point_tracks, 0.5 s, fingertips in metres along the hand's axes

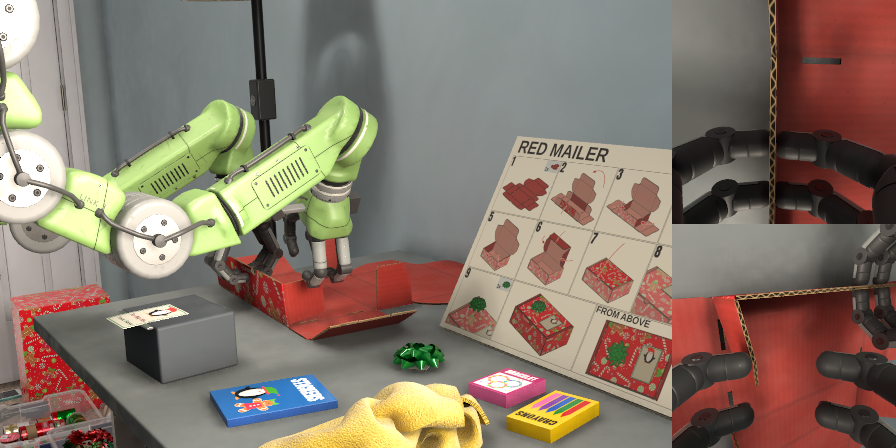R -38 64 1399, -19 75 63, -40 -65 65, 38, tips 19 -27 131, 18 28 131, -18 28 131, -18 -28 131. L -140 94 1506, 14 96 23, 88 -22 41, 0, tips 19 1 126, 18 -14 128, -18 -14 127, -18 1 127. Base. Camera 1169, -5 -98 -19
0: (324.1, 205.0, 1.323)
1: (317.2, 278.6, 1.380)
2: (302.4, 252.6, 1.418)
3 thumb: (0.019, -0.027, 0.131)
4 index: (0.018, 0.028, 0.131)
5 middle: (-0.018, 0.028, 0.131)
6 ring: (-0.018, -0.028, 0.131)
10: (237.8, 209.1, 1.479)
11: (255.1, 278.8, 1.510)
12: (243.8, 281.8, 1.502)
13 thumb: (0.019, 0.001, 0.126)
14 index: (0.018, -0.014, 0.128)
15 middle: (-0.018, -0.014, 0.127)
16 ring: (-0.018, 0.001, 0.127)
base: (0.000, 0.000, 0.000)

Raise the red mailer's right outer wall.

0: (360.7, 210.1, 1.254)
1: (357.7, 293.7, 1.294)
2: (339.7, 270.0, 1.338)
3 thumb: (0.018, -0.028, 0.130)
4 index: (0.018, 0.028, 0.130)
6 ring: (-0.018, -0.027, 0.130)
10: (237.8, 216.0, 1.480)
11: (254.4, 285.6, 1.511)
12: (243.1, 288.6, 1.503)
13 thumb: (0.019, -0.004, 0.123)
14 index: (0.018, 0.001, 0.119)
15 middle: (-0.018, 0.000, 0.120)
16 ring: (-0.018, -0.015, 0.117)
